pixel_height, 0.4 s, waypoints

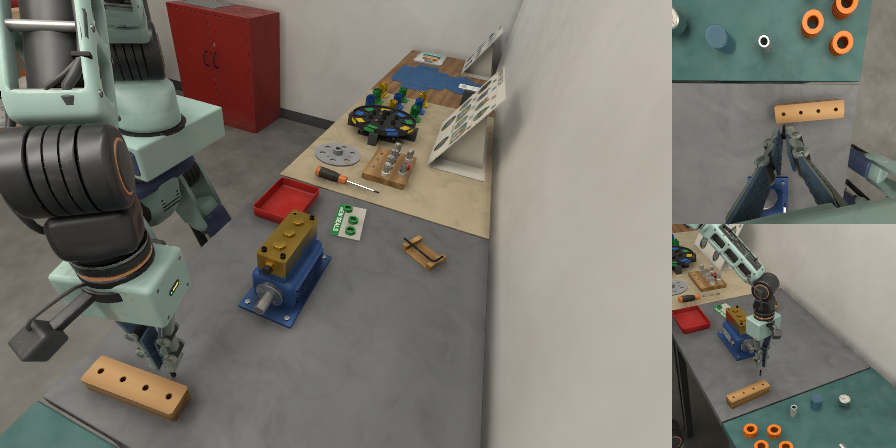R -182 427 215, 0 100 1, -99 0 11, 8. Base. Camera 541, 7 64 76, 99 -10 0

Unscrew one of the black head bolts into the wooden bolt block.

R158366104499503500497 B500500500
